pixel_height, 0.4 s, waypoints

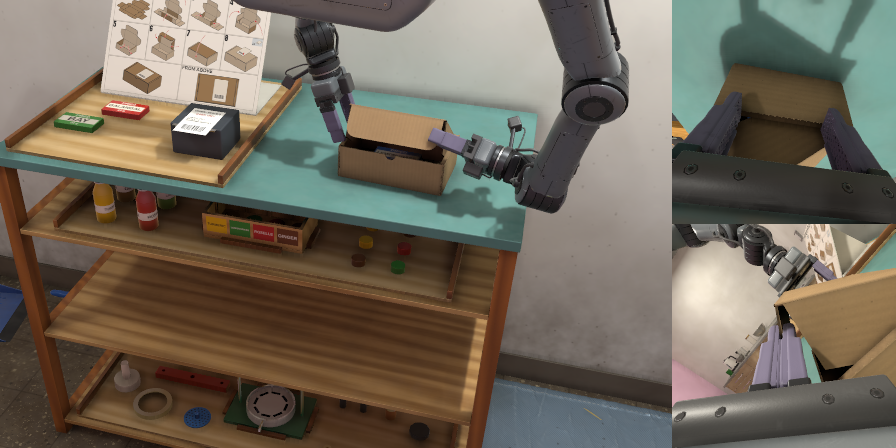R 220 729 1431, -88 -15 45, 25 65 72, 2. L 40 776 1560, 34 93 -12, 33 0 94, 83. Base. Camera 860, 1 55 83, 100 -2 0

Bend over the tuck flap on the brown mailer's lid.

R436131140497500502498 L343131075500500502501 B500500500
